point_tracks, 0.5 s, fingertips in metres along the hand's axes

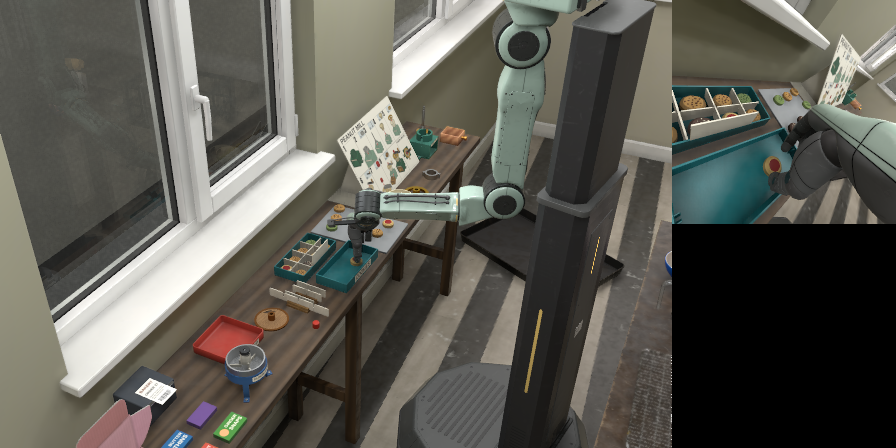R 59 77 2182, 1 83 55, -6 -55 83, 24, tips 20 27 148, 20 86 150, 8 52 89, -13 48 79. Camera 1321, -1 -83 -55
0: (355.6, 214.9, 2.115)
1: (356.0, 254.1, 2.164)
2: (354.7, 245.4, 2.200)
3 thumb: (0.020, 0.027, 0.148)
4 index: (0.020, 0.086, 0.150)
5 middle: (0.008, 0.052, 0.089)
6 ring: (-0.013, 0.048, 0.079)

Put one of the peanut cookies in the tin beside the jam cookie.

0: (350.6, 216.4, 2.110)
1: (351.4, 253.5, 2.167)
2: (349.1, 248.9, 2.186)
3 thumb: (0.019, 0.038, 0.149)
4 index: (0.021, 0.071, 0.150)
5 middle: (0.008, 0.053, 0.089)
6 ring: (-0.013, 0.048, 0.080)
